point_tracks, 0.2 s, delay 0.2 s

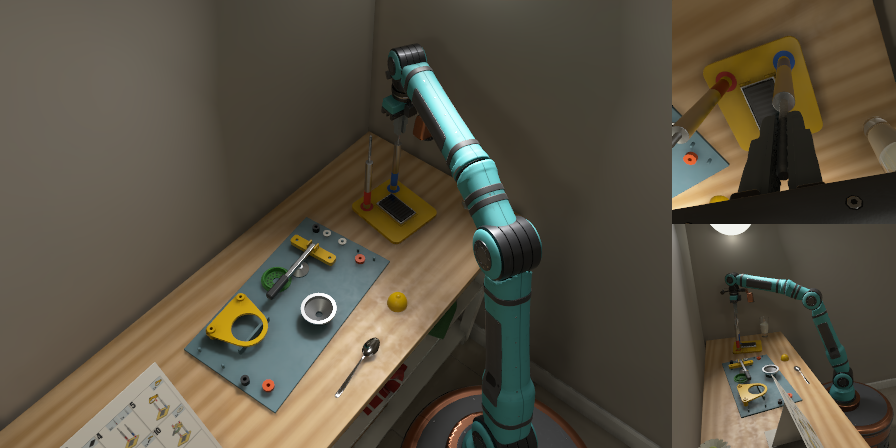R 182 -271 1625, 0 63 77, 81 -45 37, 7. Base. Camera 1347, 0 -64 -77
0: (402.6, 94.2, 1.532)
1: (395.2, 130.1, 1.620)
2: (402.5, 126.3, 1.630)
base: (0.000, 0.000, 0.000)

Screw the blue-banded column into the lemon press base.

0: (402.6, 94.3, 1.532)
1: (396.1, 129.6, 1.622)
2: (401.6, 126.9, 1.629)
